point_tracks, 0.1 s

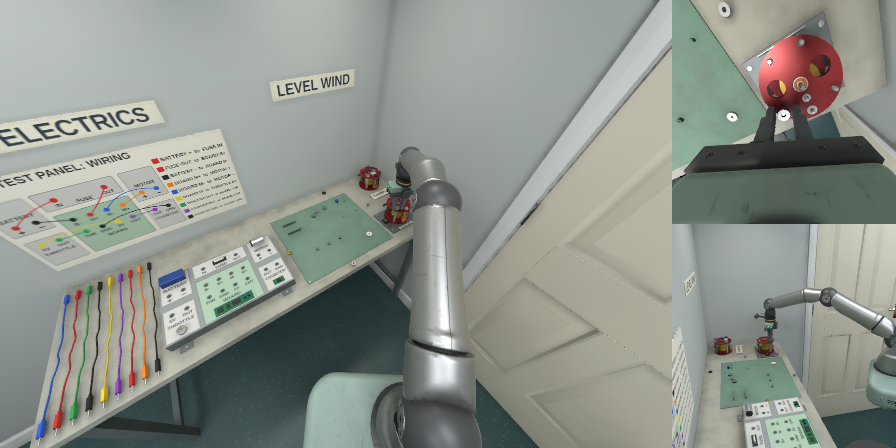R 260 -73 942, 0 70 71, 98 -12 12, 23. Head 2 45. Camera 719, 0 -70 -71
0: (403.0, 181.8, 0.856)
1: (391.9, 206.1, 0.939)
2: (401.7, 204.9, 0.945)
head: (0.039, 0.792)

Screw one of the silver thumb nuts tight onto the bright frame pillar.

0: (403.0, 181.9, 0.856)
1: (393.3, 207.7, 0.933)
2: (400.2, 203.6, 0.951)
